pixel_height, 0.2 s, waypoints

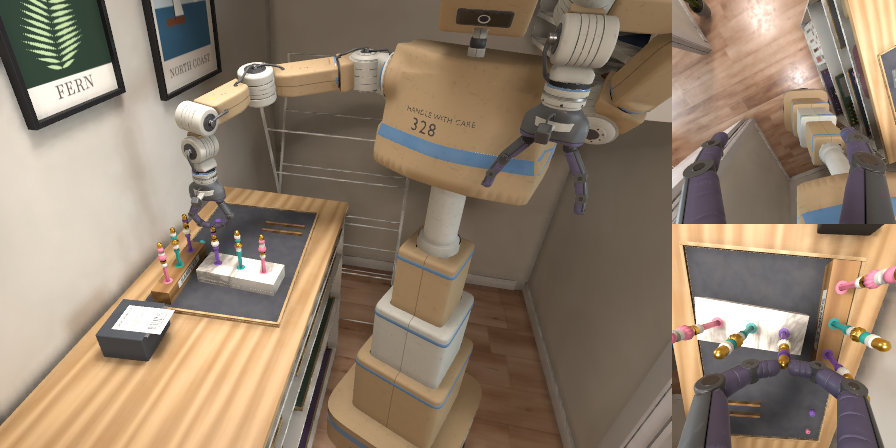R -312 636 942, 0 100 0, -99 0 11, 7, tips 0 -12 130, 0 11 131. L 340 321 611, 0 100 0, -82 0 57, 126, tips 0 75 146, 0 -74 147. Base. Camera 806, 2 54 84, 100 -4 0

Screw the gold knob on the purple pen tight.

R212227170500500500493t500507496i500489494 L531191485500500500500 B500500500
